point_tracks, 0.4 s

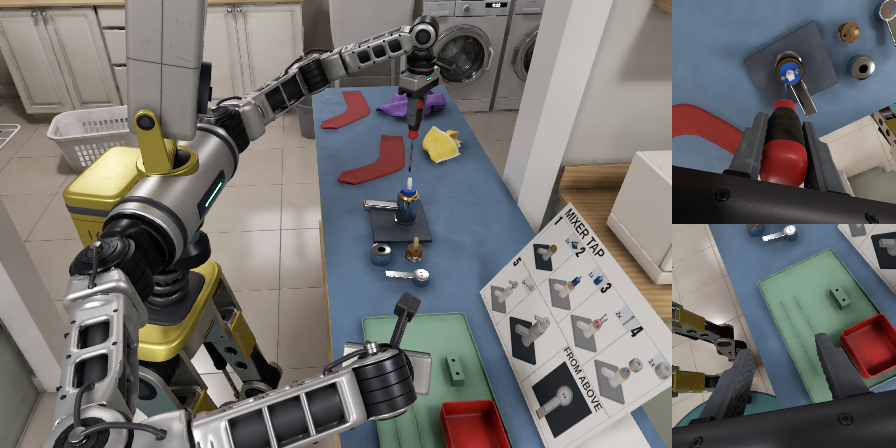R 76 197 732, 13 13 98, 98 10 -15, 55. L 199 -267 1246, 0 79 61, -63 48 -62, 29. Base. Camera 882, 0 -79 -62
0: (384.1, 369.2, 0.615)
1: (361.6, 352.8, 0.738)
2: (412.5, 360.1, 0.727)
10: (419.5, 69.8, 1.172)
11: (409.2, 120.1, 1.231)
12: (419.6, 113.3, 1.261)
base: (0.000, 0.000, 0.000)

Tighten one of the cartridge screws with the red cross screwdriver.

0: (383.9, 369.4, 0.614)
1: (361.5, 352.8, 0.738)
2: (412.5, 360.1, 0.727)
10: (419.7, 67.7, 1.169)
11: (417.2, 118.2, 1.227)
12: (412.1, 111.5, 1.257)
